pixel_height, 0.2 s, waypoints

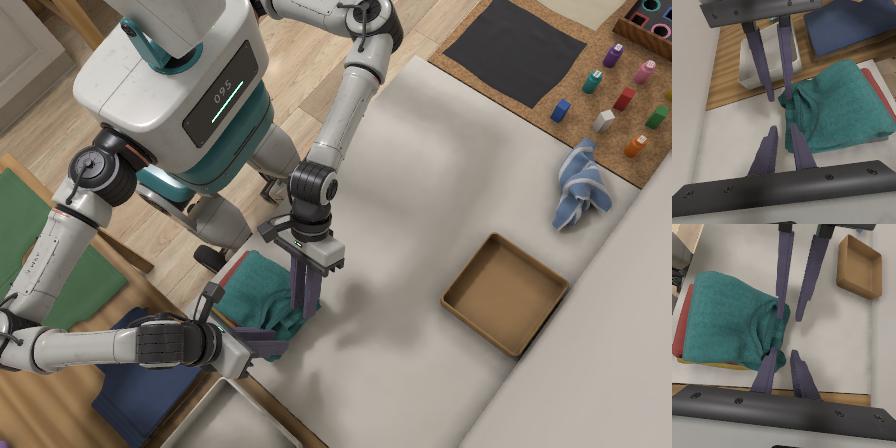R -209 971 138, 44 89 13, 74 -28 -61, 24. L -157 970 203, -18 79 -59, -75 29 60, 23. Base. Camera 1065, -9 93 35, 100 10 0

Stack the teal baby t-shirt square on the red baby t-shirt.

R271340114502499503500 L301302116501499502503 B500500500
